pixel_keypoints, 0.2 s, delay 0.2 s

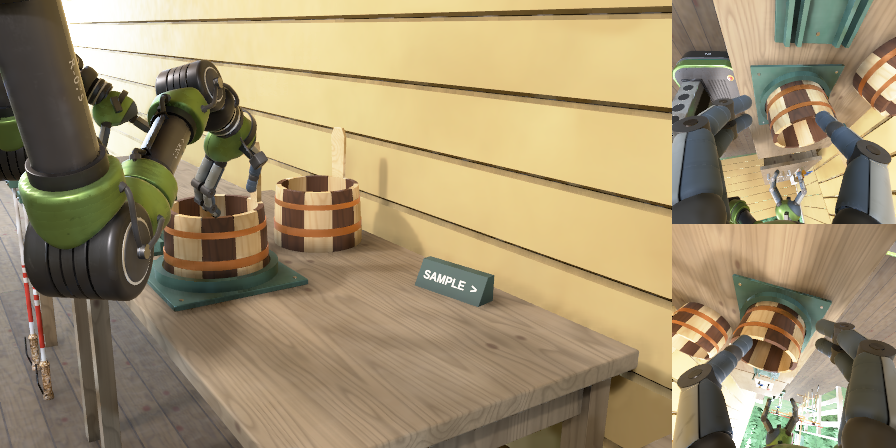R -175 -48 1157, -9 76 65, -68 43 -60, 70, tips 0 -44 146, 12 42 147, -12 43 146. L -418 -131 1447, 38 92 4, 83 -36 43, 70, tips 0 44 145, 12 -43 147, -12 -43 147. Base. Camera 481, 0 -96 -27

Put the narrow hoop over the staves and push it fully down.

done
